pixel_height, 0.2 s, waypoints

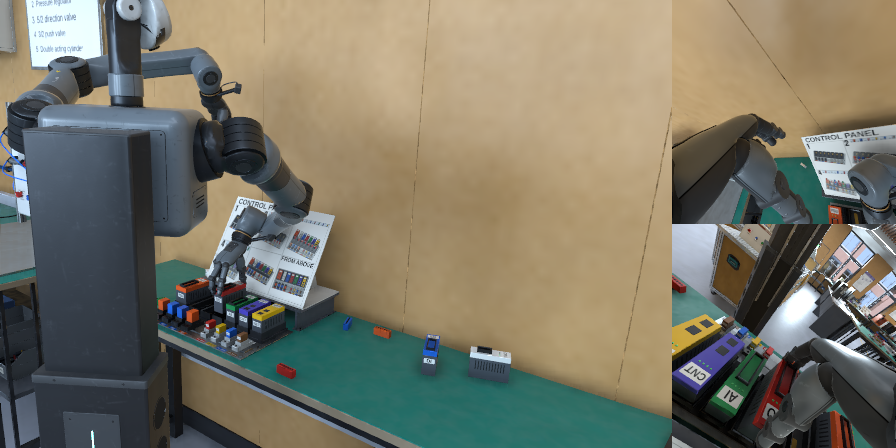R -298 578 1497, -1 100 -2, -57 -3 -82, 96, tips 17 -9 123, 29 104 124, 6 103 125, -14 43 56. L -343 143 1612, 0 100 0, -4 0 -100, 96, tips 17 13 122, 29 -106 123, 6 -107 125, -18 -107 121. Base. Camera 694, 1 24 97, 100 -4 0

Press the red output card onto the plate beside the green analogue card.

R229287110500501500485t503539503i498477504m500480500r500500500 L221138551 B500500500
